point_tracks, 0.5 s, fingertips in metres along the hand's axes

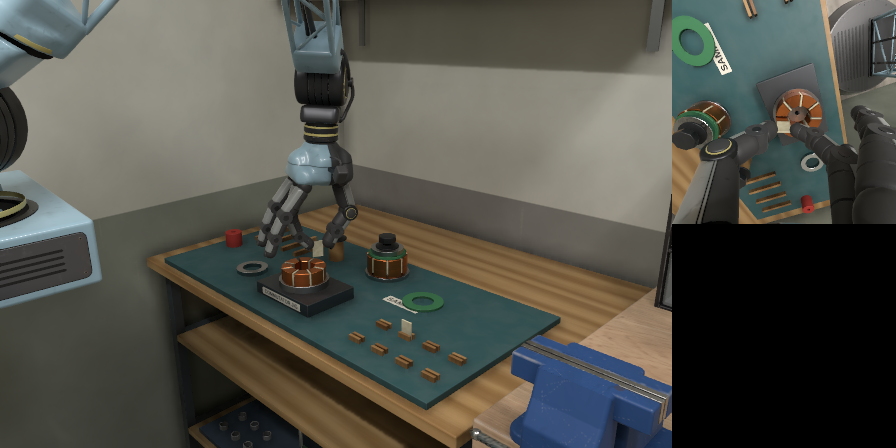R -32 24 1101, -3 95 30, -94 7 -34, 15, tips 0 -21 176, 30 96 176, 0 18 178, -30 95 177. Camera 497, -3 -95 -32
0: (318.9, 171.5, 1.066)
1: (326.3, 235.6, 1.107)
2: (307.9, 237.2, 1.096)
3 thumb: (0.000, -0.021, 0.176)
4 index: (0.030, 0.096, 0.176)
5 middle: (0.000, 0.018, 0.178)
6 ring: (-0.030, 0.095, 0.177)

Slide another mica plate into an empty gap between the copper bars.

0: (318.1, 176.4, 1.067)
1: (323.1, 240.7, 1.106)
2: (312.3, 241.7, 1.099)
3 thumb: (0.000, -0.015, 0.174)
5 middle: (0.000, 0.010, 0.175)
6 ring: (-0.030, 0.094, 0.177)
